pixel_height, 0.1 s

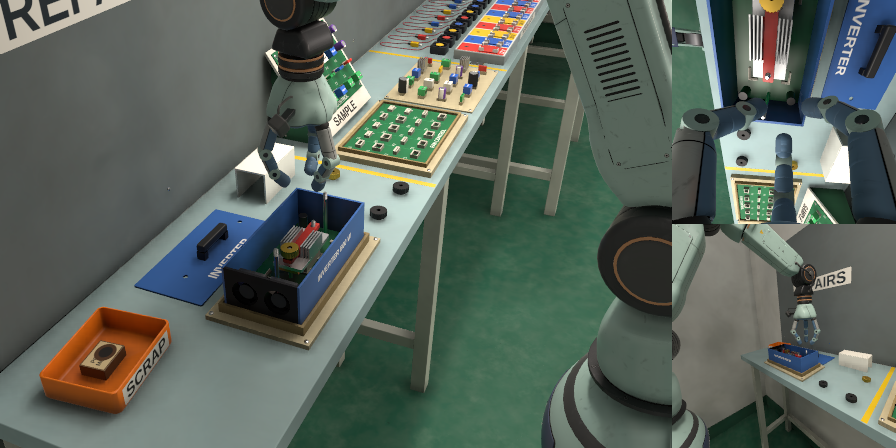R -44 487 878, 0 100 -1, -69 1 72, 38, tips 0 -27 147, 24 14 147, -23 13 147. Base. Camera 613, 0 54 84, 100 0 0

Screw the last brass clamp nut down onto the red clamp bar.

R311157125500474500501t500499500i501500500m500500500 B500500500
